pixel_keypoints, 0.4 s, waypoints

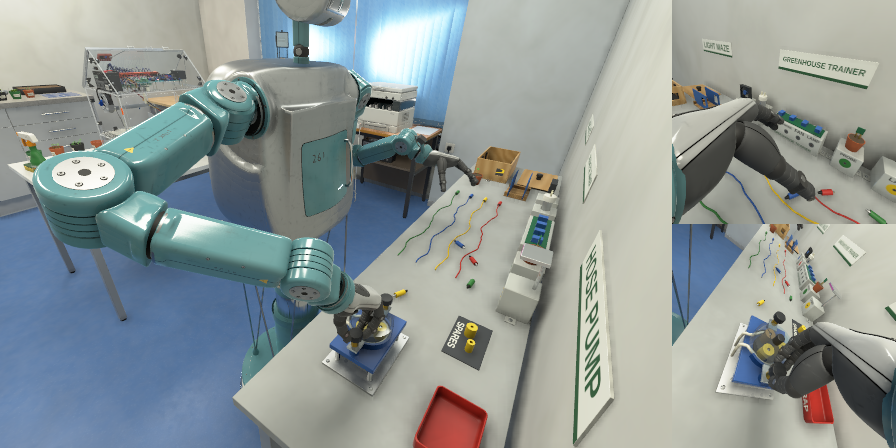R 35 200 585, -4 87 49, 85 -23 47, 19, tips 16 31 124, 24 65 126, 6 65 125. L 389 -125 1003, 31 91 -29, -94 23 -26, 96, tips 15 12 123, 21 -106 124, 4 -106 125. Base. Camera 575, 4 -87 -49

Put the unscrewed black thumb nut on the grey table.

R523585502517668499519652504t500514496i498492498m500493498 L606392500 B500500500
